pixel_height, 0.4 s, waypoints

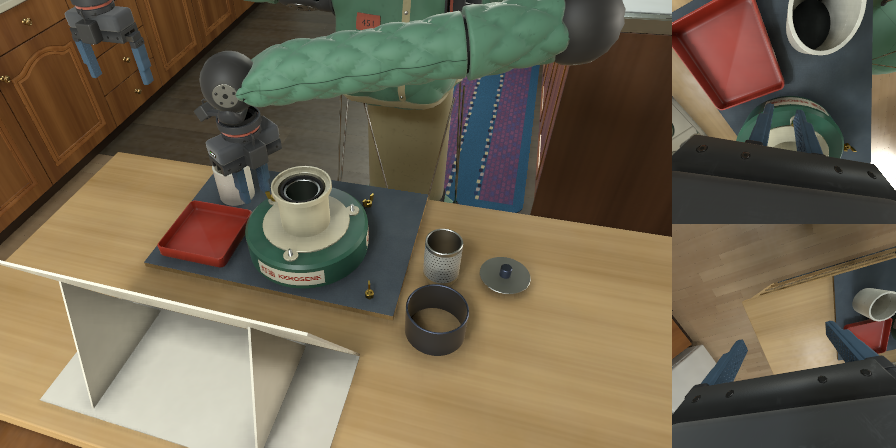R -438 439 916, 0 100 0, 94 0 -34, 110. L -177 567 702, 0 100 0, 78 -1 63, 29. Camera 663, -4 68 73, 100 6 0

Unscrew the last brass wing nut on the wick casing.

R119072224 L261200096500500500499
